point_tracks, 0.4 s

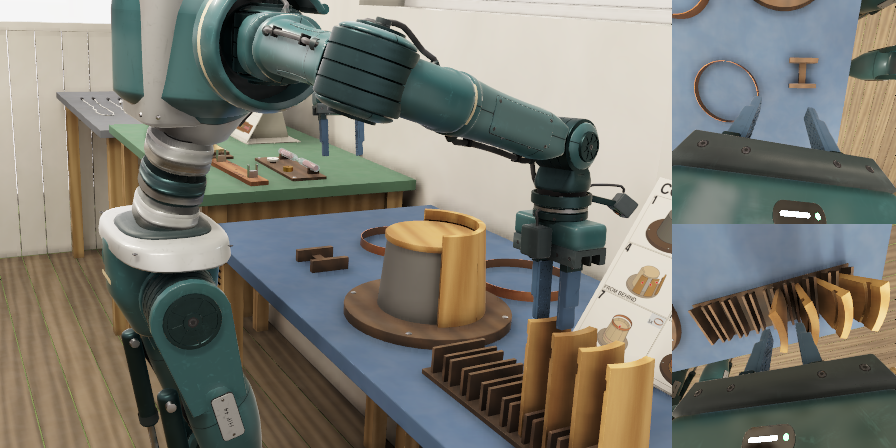R 266 110 979, -1 98 21, 44 19 -88, 33. L 13 -151 1639, 3 100 4, -97 4 -25, 61. Base. Camera 1330, 4 -96 -28
0: (558.8, 216.8, 0.954)
1: (537.8, 306.6, 1.003)
2: (567.2, 319.2, 0.956)
10: (339.7, 90.3, 1.635)
11: (322.3, 149.4, 1.629)
12: (360.3, 148.8, 1.649)
base: (0.000, 0.000, 0.000)

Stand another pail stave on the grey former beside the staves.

0: (557.3, 223.3, 0.956)
1: (536.6, 312.7, 1.005)
2: (566.0, 325.5, 0.958)
10: (339.6, 90.2, 1.635)
11: (322.2, 149.4, 1.629)
12: (360.2, 148.8, 1.649)
